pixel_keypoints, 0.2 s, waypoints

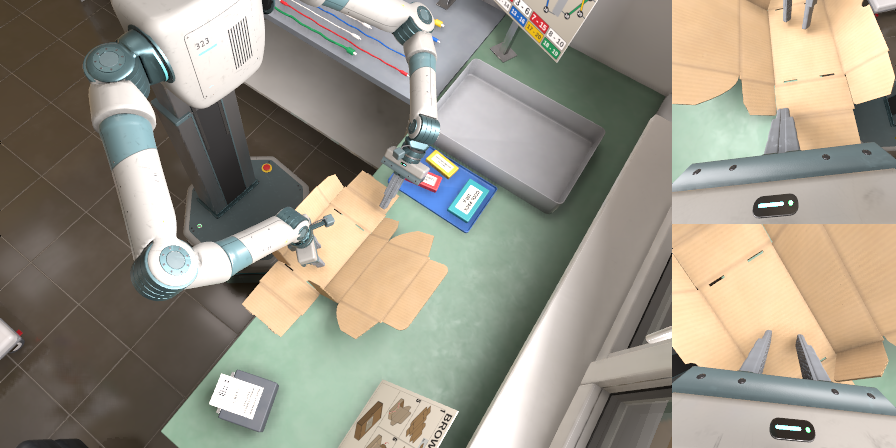R -52 91 1358, 22 34 91, 20 90 -39, 46. L 148 -61 1410, -36 76 54, -79 -56 26, 0. Base. Camera 2123, 4 -41 -91

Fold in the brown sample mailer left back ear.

R471528514480532512484562512 L584430519563477505568482505
